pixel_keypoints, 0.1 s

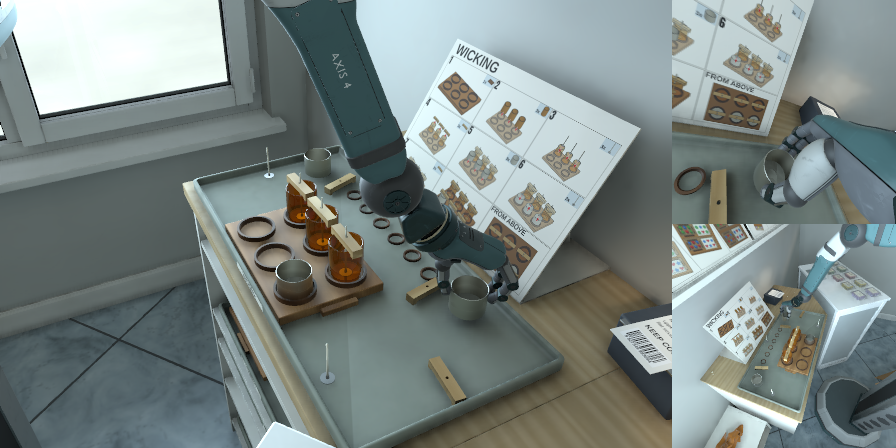R 193 93 842, 6 70 71, 99 4 -12, 47, tips 15 14 124, 21 76 125, 4 77 125. Camera 627, 0 -81 -58

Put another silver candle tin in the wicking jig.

R640464469611556471650559474t500511498i500492499m500495499
